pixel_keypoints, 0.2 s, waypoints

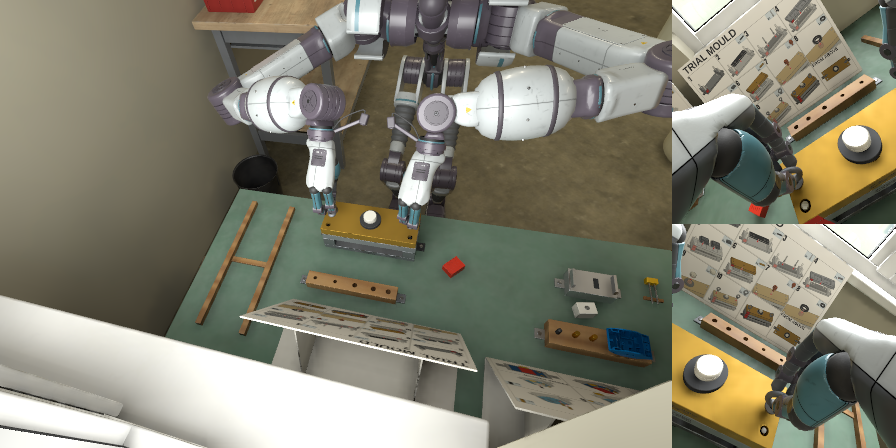R -15 -53 997, 12 61 78, -27 78 -57, 4, tips 21 47 153, 33 71 155, 8 71 154. L 186 -21 948, 12 59 80, 30 -79 54, 3, tips 22 -46 153, 33 -70 155, 9 -70 155. Base. Camera 925, -11 -56 -82

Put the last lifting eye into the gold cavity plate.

R486418501494464500493471504t500507498i499495498m500495498 L576436503575482500573489505t501493498i499508497m500505498 B500500500
